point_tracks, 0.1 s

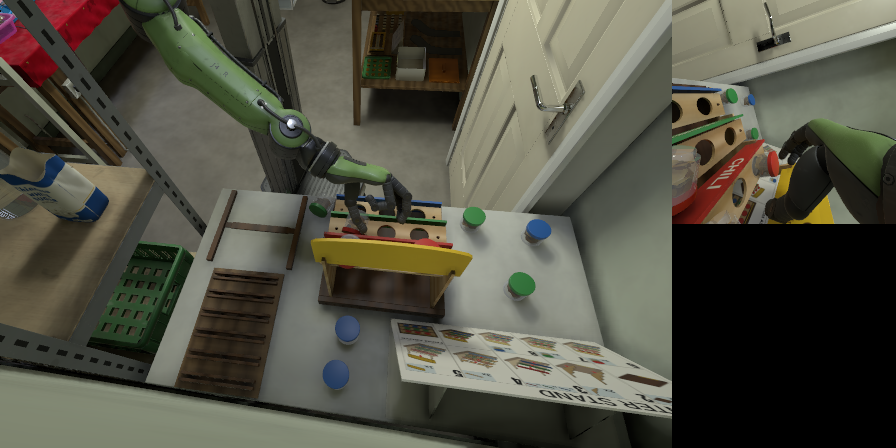R 83 -6 597, 32 90 29, 95 -29 -14, 56, tips 15 11 124, 24 82 126, 6 82 125, -10 40 66. Base. Camera 741, -6 -52 -85
0: (361.0, 156.8, 0.562)
1: (360.4, 225.7, 0.602)
2: (400.3, 213.8, 0.591)
3: (0.015, 0.011, 0.124)
4: (0.024, 0.082, 0.126)
5: (0.006, 0.082, 0.125)
6: (-0.010, 0.040, 0.066)
base: (0.000, 0.000, 0.000)

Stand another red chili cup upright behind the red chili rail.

0: (350.0, 159.2, 0.546)
1: (347.4, 225.7, 0.604)
2: (387.6, 215.3, 0.593)
3: (0.015, 0.012, 0.124)
